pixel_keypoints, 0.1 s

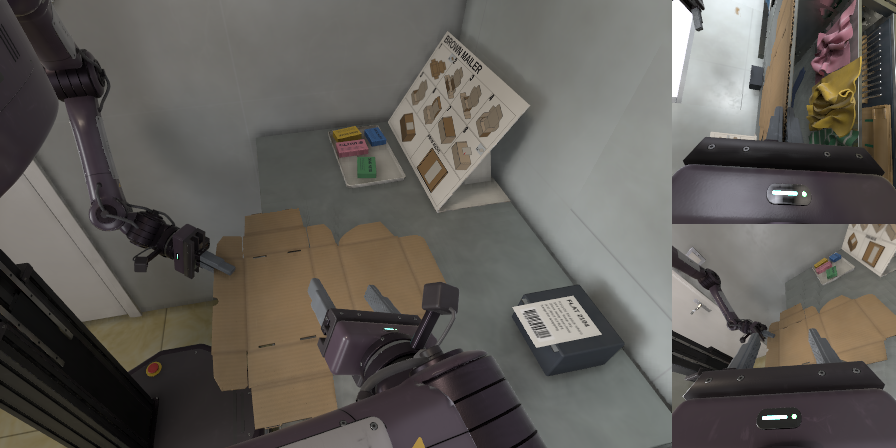R 12 87 489, -33 -39 86, 89 17 42, 70. L -227 99 821, 90 42 -15, -23 72 65, 4. Base. Camera 1456, -2 -70 -71

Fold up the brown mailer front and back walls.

R551698500 L345532500392573498392565503 B500500500
